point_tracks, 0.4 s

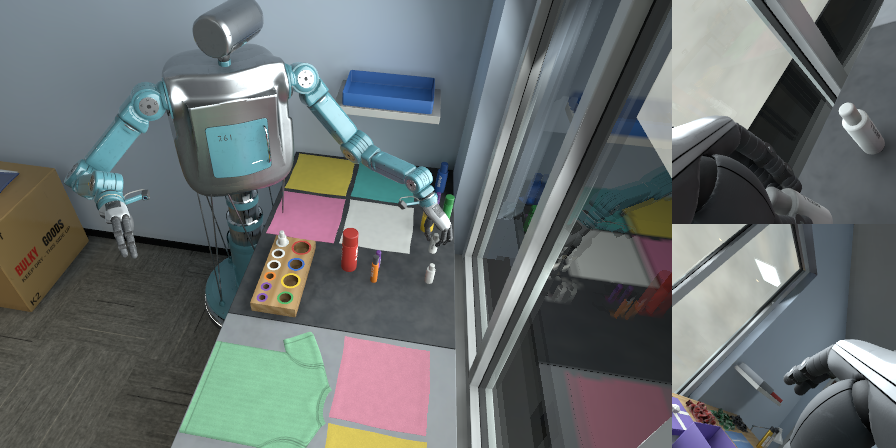R -482 65 1108, 32 95 -3, 31 -14 -94, 96, tips 15 -12 123, 21 106 124, 4 106 125. L 331 56 1577, -2 73 68, -78 -44 45, 20, tips 15 -27 124, 22 -61 126, 4 -64 125. Base. Camera 1193, 2 -73 -68
0: (115.2, 202.5, 1.112)
1: (132.7, 252.7, 1.163)
2: (128.0, 248.7, 1.054)
3: (0.015, -0.012, 0.123)
4: (0.021, 0.106, 0.124)
5: (0.004, 0.106, 0.125)
10: (439.9, 212.8, 1.495)
11: (428.5, 236.9, 1.586)
12: (439.1, 242.3, 1.567)
13: (0.015, -0.027, 0.124)
14: (0.022, -0.061, 0.126)
15: (0.004, -0.064, 0.125)
base: (0.000, 0.000, 0.000)

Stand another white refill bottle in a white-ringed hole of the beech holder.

0: (115.1, 202.4, 1.112)
1: (132.6, 252.6, 1.163)
2: (127.9, 248.6, 1.054)
10: (440.3, 211.4, 1.491)
11: (430.8, 236.6, 1.578)
12: (437.4, 240.0, 1.567)
13: (0.017, -0.041, 0.120)
14: (0.021, -0.051, 0.123)
15: (0.005, -0.060, 0.123)
